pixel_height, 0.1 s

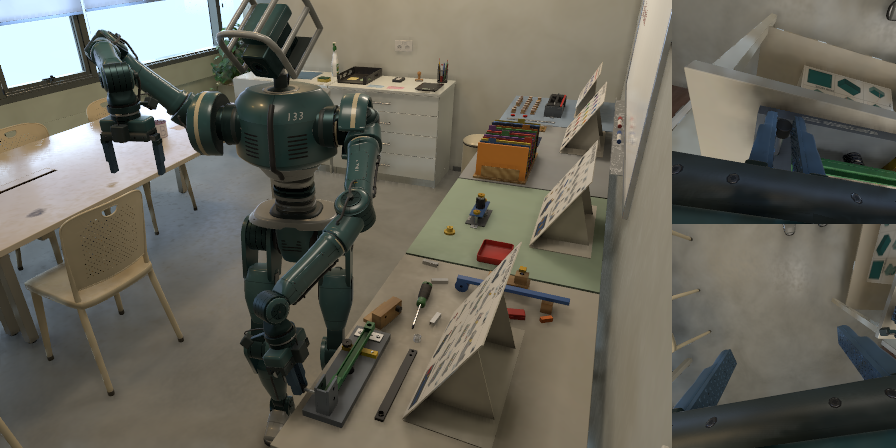R -479 442 1160, 0 100 0, 98 0 -19, 110. L -112 868 889, 23 97 -10, 41 0 91, 16. Base. Camera 925, -2 46 89, 100 3 0

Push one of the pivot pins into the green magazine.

R137167483 L300385057499500499493 B500500500
